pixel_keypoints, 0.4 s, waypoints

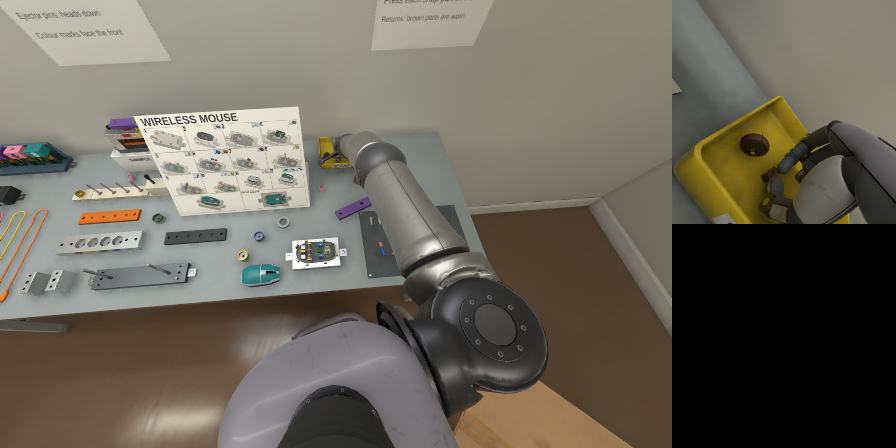R 1 -255 884, -3 32 95, -20 -93 31, 1, tips 15 29 91, 15 48 92, 5 36 57, -8 35 50. Base. Head -20 64. Camera 685, 0 -44 -90

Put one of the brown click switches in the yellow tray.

R500363500500401498499390502t500498500i500502500m500500500r500500500 B500500500
